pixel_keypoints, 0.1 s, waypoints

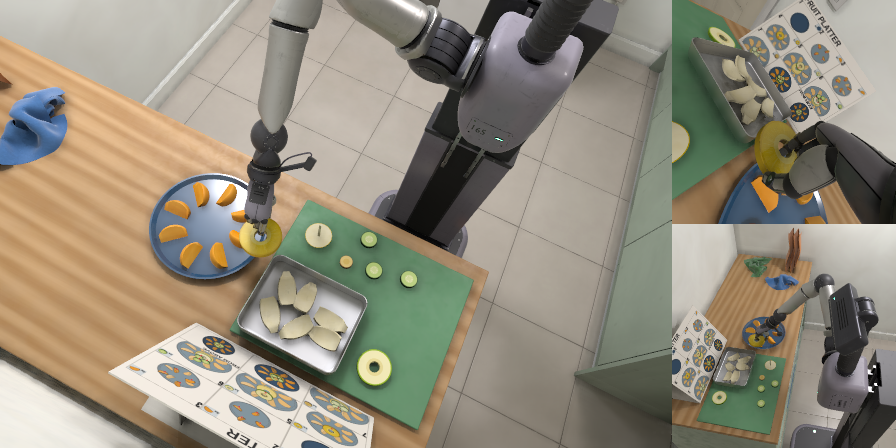R -151 0 990, -9 45 89, -22 86 -45, 15, tips 13 20 104, 12 58 105, 5 38 53, -8 36 46. Base. Camera 1016, 10 -42 -90

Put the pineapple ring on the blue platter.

R388429511396467507393479514t502513497i502486496m500500500r500499501 B500500500
